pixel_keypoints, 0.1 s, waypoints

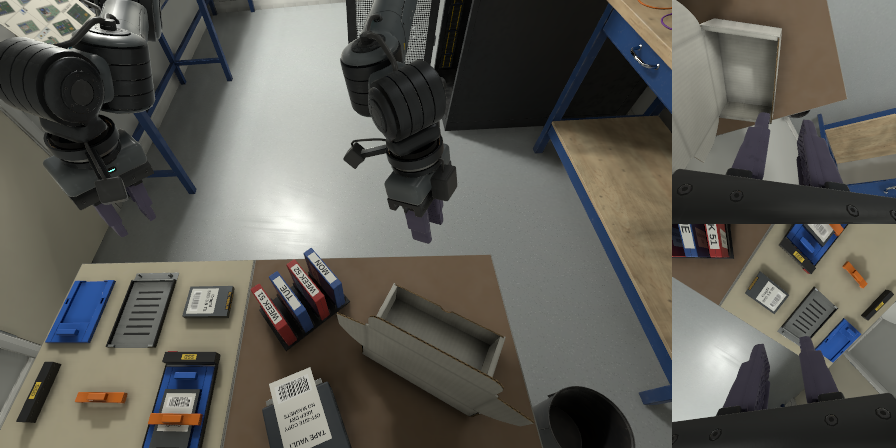R -298 -9 497, -8 62 78, -66 55 -51, 32. L 141 2 524, 30 66 69, 56 -70 43, 30. Base. Camera 710, -9 -56 -82

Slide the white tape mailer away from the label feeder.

R268413529321490522286514530 L566422468586493477572531474 B500500500
